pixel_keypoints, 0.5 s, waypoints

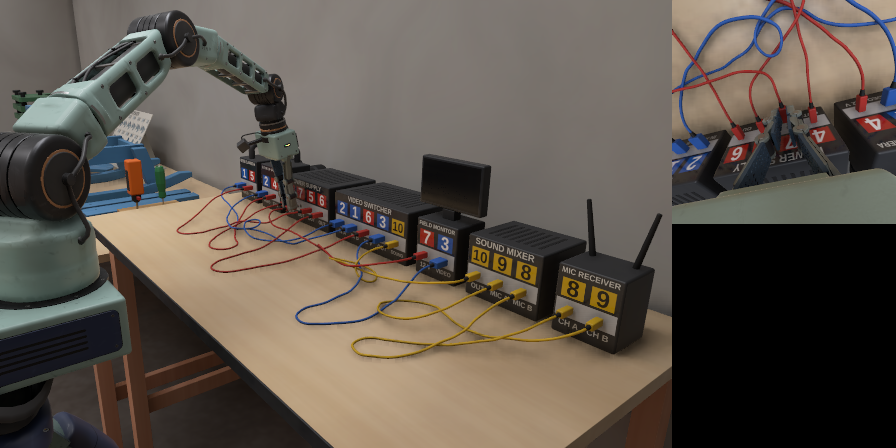R -118 -58 1355, 16 90 41, -61 -24 76, 11. Base. Camera 415, 0 -95 -30

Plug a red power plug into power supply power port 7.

R452395512464463515459460509 B500500500
